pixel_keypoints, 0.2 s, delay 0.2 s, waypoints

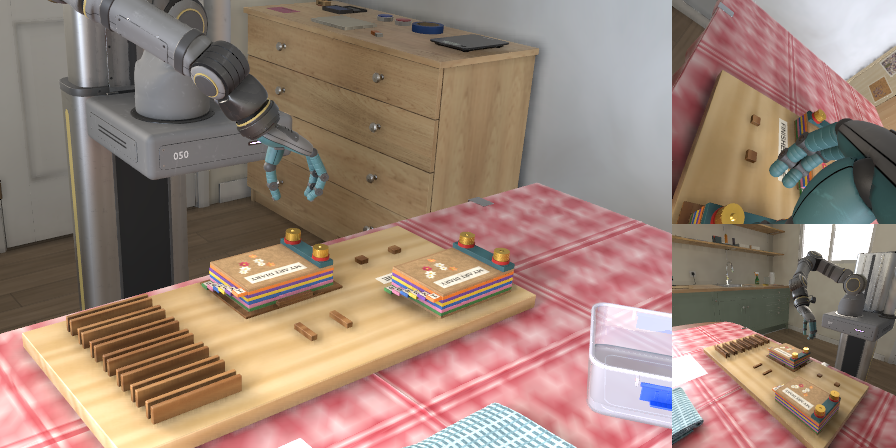R -64 -47 1260, -4 92 39, 98 -4 19, 37, tips 12 15 104, 21 64 105, 6 66 105. Base. Camera 600, 4 -92 -39

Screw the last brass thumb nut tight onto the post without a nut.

R459291485436410486477408486t500498500i500501500m500500500 B500500500
